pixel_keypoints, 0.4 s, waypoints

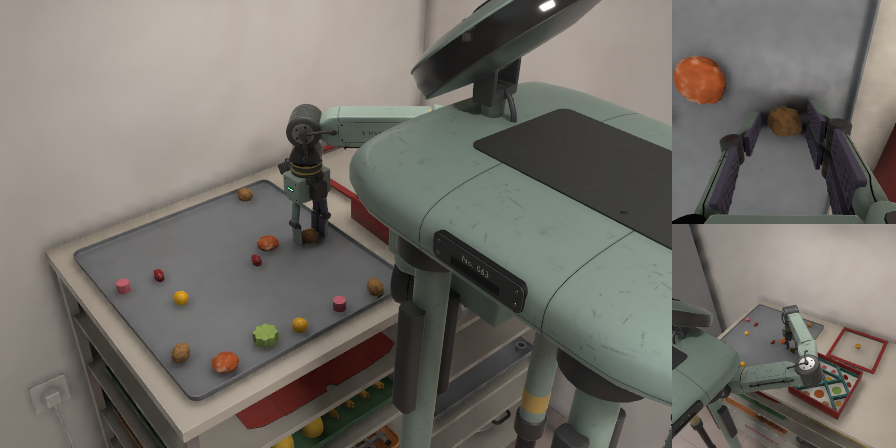R -58 15 1491, 0 83 55, 76 -36 54, 47. Base. Camera 868, -1 -83 -55

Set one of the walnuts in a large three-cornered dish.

R470437501463515504481503498 B500500500
